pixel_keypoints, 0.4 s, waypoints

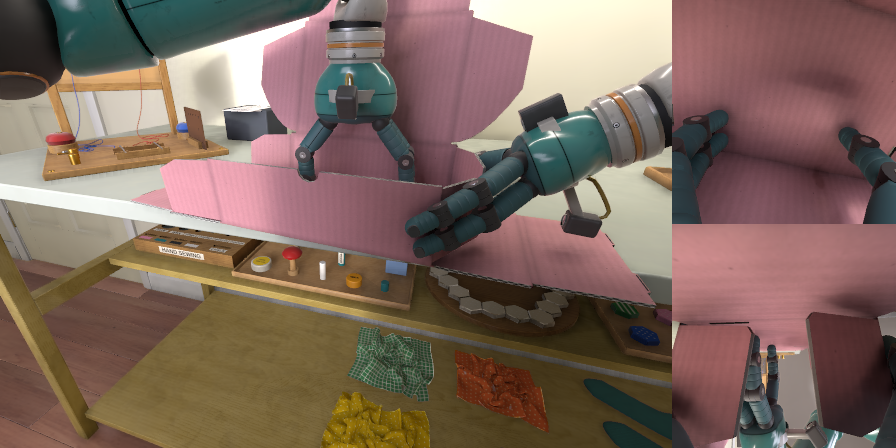R 97 -25 335, -81 32 50, -36 41 -84, 126, tips 0 -99 128, 12 86 139, -12 96 133. L 23 -40 403, 2 88 47, -98 -8 19, 101, tips 0 59 146, 12 -58 147, -12 -60 146. Base. Head 17 25. Camera 935, 0 -90 -43

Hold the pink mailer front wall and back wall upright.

R715385540591429518583499513t500506506i500491505m500493505 L516319512473464498556470523t500494501i500509501m500499500 B500500500 E499500
